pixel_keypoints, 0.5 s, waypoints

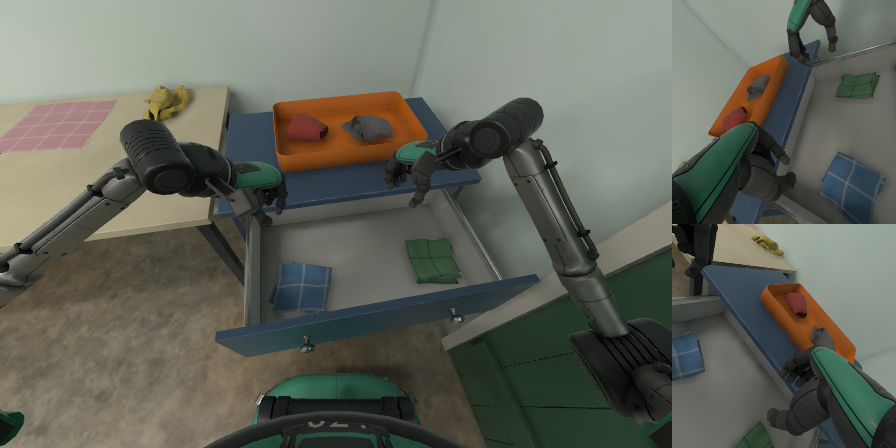R 136 -64 502, 0 59 81, -51 -69 51, 46, tips 15 17 125, 21 77 126, 4 77 125, -13 78 122, -28 79 109. L -119 -19 470, 0 59 81, -57 66 -48, 4, tips 15 -33 124, 15 -61 125, 6 -44 74, -10 -41 66, -21 -39 60. Base. Head 0 45. Camera 1254, 0 -58 -81

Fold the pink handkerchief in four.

R581375500578469496555436503t500500500i500500500m500500500r500500500l500500500 L420409499421505469450464528t499535501i502465501m497472544r498485540l500496528
